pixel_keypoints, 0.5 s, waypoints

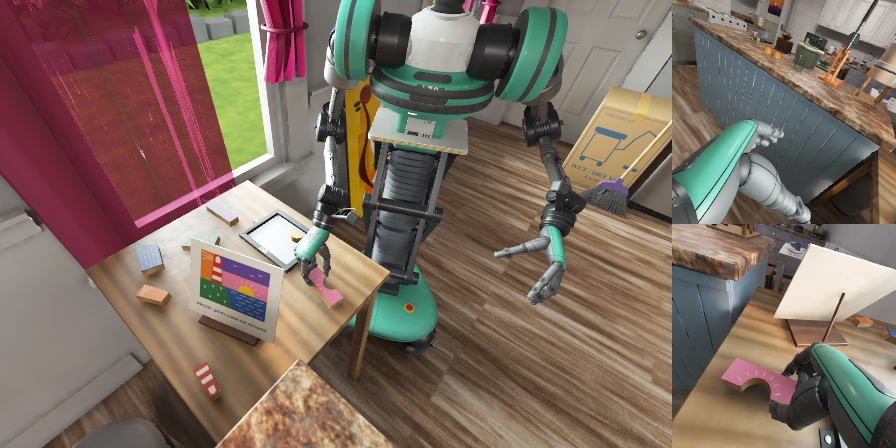R -49 144 849, 17 88 44, -80 39 -46, 20, tips 14 23 124, 15 71 125, 6 44 65, -10 41 58, -21 40 52. L 404 113 707, -81 54 23, -27 -70 67, 96, tips 15 12 123, 21 -106 124, 4 -106 125, -13 -107 122, -28 -104 102. Base. Camera 1532, 3 -71 -70

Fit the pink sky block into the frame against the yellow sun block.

R460487501474542499467549506t501518496i502483496m500501498r500502498l500501499 L729532500 B500500500
